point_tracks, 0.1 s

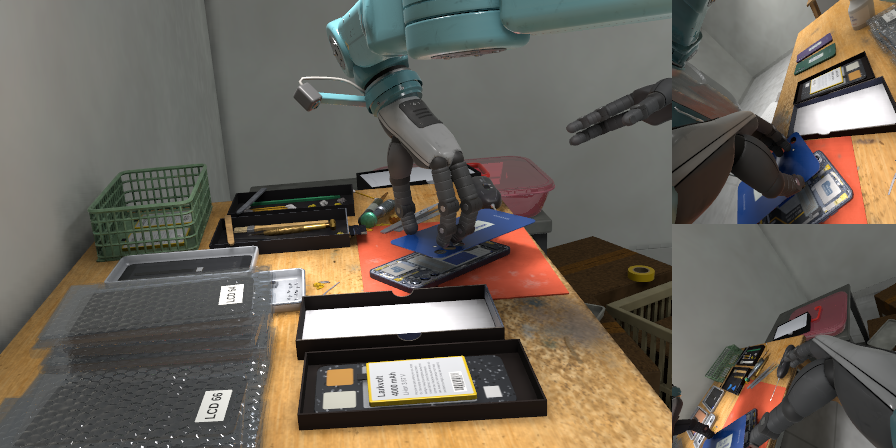R 331 -123 925, -89 40 -21, -23 1 97, 96, tips 15 -12 123, 21 106 124, 4 106 125. L 100 4 797, 8 95 30, -61 -19 77, 40, tips 15 -19 125, 21 -73 125, 4 -75 126. Camera 330, -8 -94 -32
0: (678.4, 88.5, 0.951)
1: (630.3, 117.1, 0.869)
2: (576.3, 129.7, 0.982)
3: (0.015, -0.012, 0.123)
4: (0.021, 0.106, 0.124)
5: (0.004, 0.106, 0.125)
10: (422.6, 115.1, 0.762)
11: (408.8, 221.4, 0.821)
12: (448.6, 232.2, 0.774)
13: (0.015, -0.019, 0.125)
14: (0.021, -0.073, 0.125)
15: (0.004, -0.075, 0.126)

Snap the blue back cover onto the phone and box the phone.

0: (678.7, 88.7, 0.951)
1: (630.6, 117.2, 0.869)
2: (576.5, 129.8, 0.982)
10: (407.4, 119.8, 0.776)
11: (398.5, 225.0, 0.829)
12: (427.0, 233.5, 0.794)
13: (0.016, -0.031, 0.123)
14: (0.021, -0.068, 0.125)
15: (0.004, -0.070, 0.125)
